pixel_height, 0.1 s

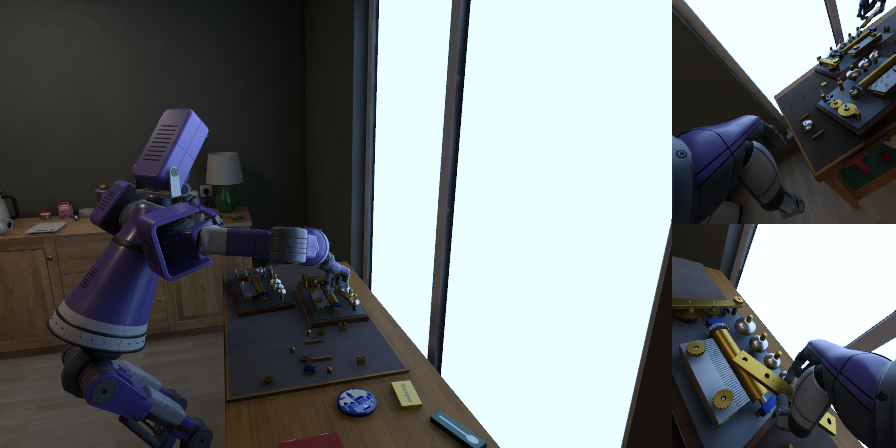R 4 626 1365, 1 100 0, 77 -1 64, 8, tips 19 30 107, 18 63 108, 6 44 63, -10 42 56. L -575 543 1828, 0 100 0, -97 0 -26, 70, tips 15 -4 124, 24 -89 125, 7 -89 125, -10 -40 66. Base. Camera 748, 0 27 96, 100 0 0

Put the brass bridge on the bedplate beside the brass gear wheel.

R325287122500484501492t500511494i502488493m500500500r500499500 L208231204500500500501t500500500i500500500m500500500r500500499 B500500500
